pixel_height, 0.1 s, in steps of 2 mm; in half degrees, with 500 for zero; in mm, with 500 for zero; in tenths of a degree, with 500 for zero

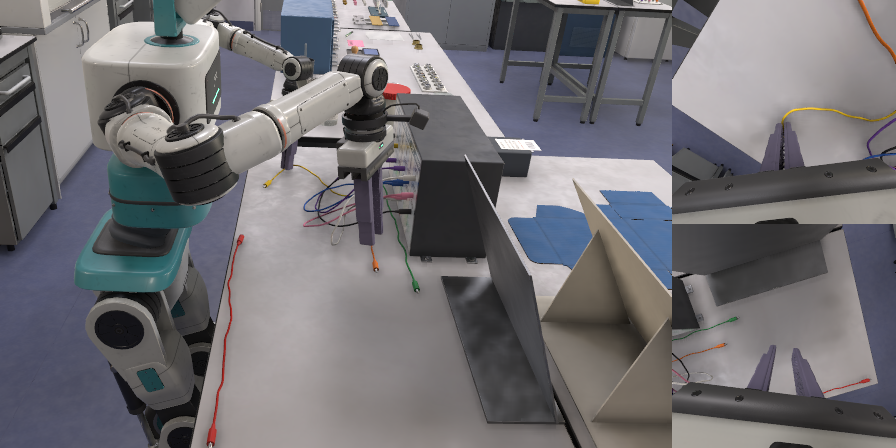R 87 521 919, 13 99 -5, -39 0 -92, 30. L -94 709 1599, -8 99 -12, 81 -1 -59, 3. Base. Camera 1593, 3 48 87, 100 -5 0

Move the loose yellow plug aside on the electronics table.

R370231536500500500500 L288158441501499500497 B500500500
